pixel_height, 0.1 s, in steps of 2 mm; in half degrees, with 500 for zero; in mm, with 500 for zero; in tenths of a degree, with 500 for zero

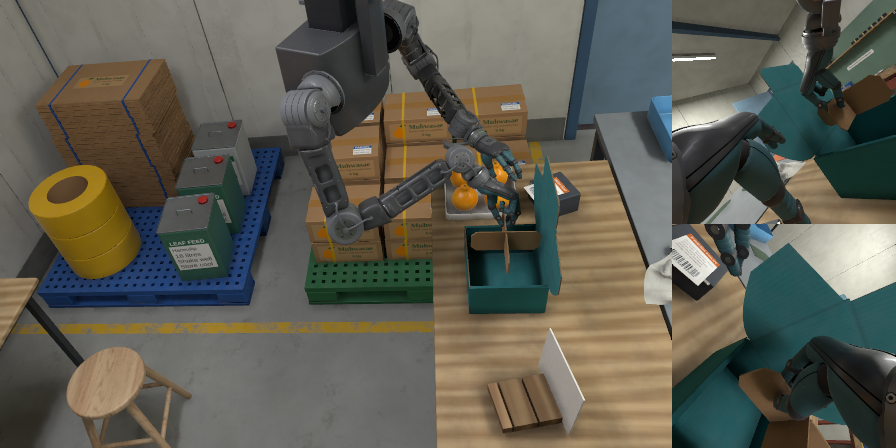R 290 1182 1147, 2 89 -45, 100 -6 -8, 0, tips 15 39 124, 24 53 125, 7 52 125, -10 43 56. L 331 1198 1345, 34 77 -54, -42 64 64, 96, tips 15 10 124, 24 -103 125, 7 -104 125, -10 -40 66. Base. Camera 2227, -10 69 71, 99 15 0

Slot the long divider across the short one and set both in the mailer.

R503223519500499500500t501511496i499495498m499495498r500500500 L504177514t500500500i500500501m500500500r500500499 B500500500
